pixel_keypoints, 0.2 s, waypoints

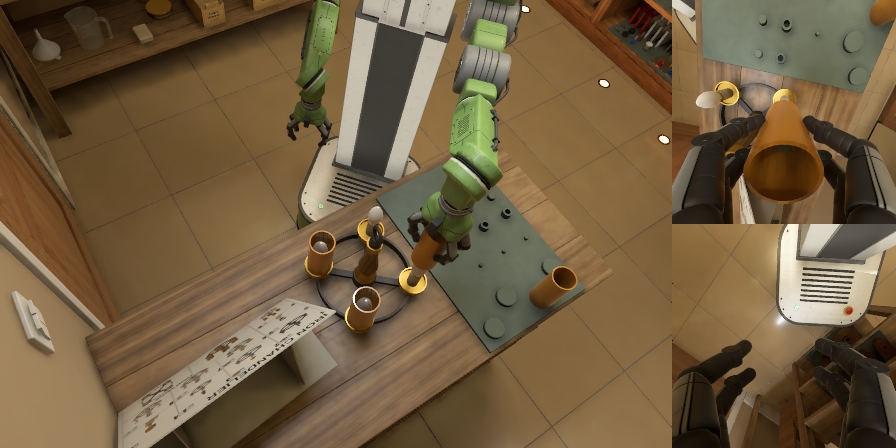R -85 -277 1655, -9 47 88, 97 24 -3, 70, tips 18 -43 147, 18 43 147, -18 43 147, -18 -43 147. L 196 36 1062, -8 47 88, 67 68 -30, 40, tips 19 28 146, 18 -28 146, -18 -28 146, -18 27 146. Base. Camera 2029, 8 -47 -88

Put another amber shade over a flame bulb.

R474330500457361500487372500t500500500i500500500m500500500r500500500 L610486507603541509587517505t500489497i500516496m500516496r500484495 B500500500
